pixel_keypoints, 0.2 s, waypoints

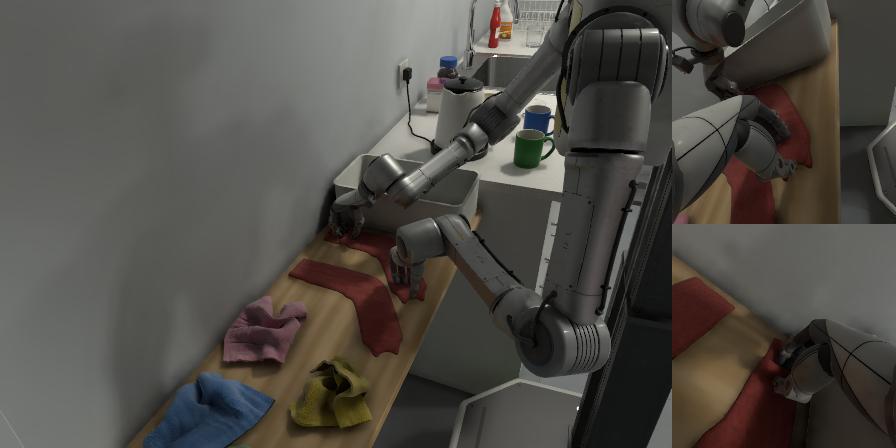R 32 29 1440, 6 84 54, -89 -19 41, 21, tips 16 35 132, 24 70 134, 7 73 134, -11 70 131. L 176 147 1231, 7 84 54, 15 52 -84, 36, tips 14 -25 134, 24 -76 136, 6 -77 136, -11 -77 131. Camera 818, -6 -84 -54

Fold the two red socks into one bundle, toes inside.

R508459501519518500503513502t499497501i500501501m500499500r500498500 L573530501576601503571582499t500500500i500500500m500501500r500500500
